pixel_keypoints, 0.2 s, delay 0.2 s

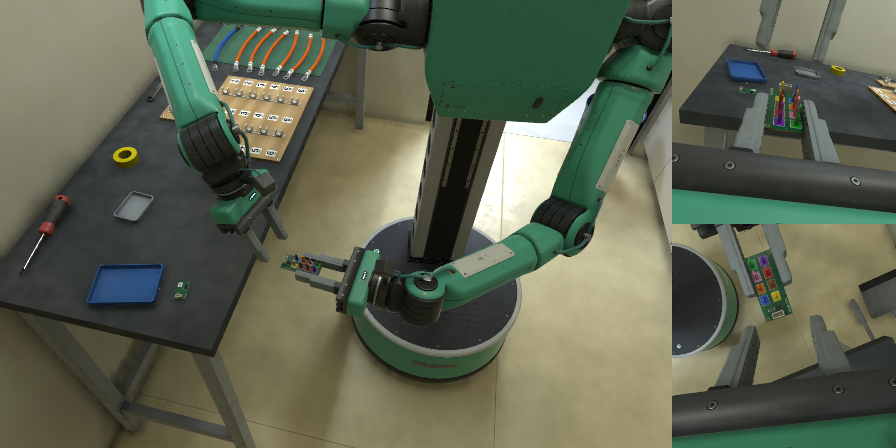R -111 35 859, 38 75 55, -48 66 -58, 46. L -53 77 882, -95 -24 20, 31 -75 58, 29. Camera 1679, 0 -65 -76

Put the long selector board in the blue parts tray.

R410459501451513509437555506 L534590500471557491468570509
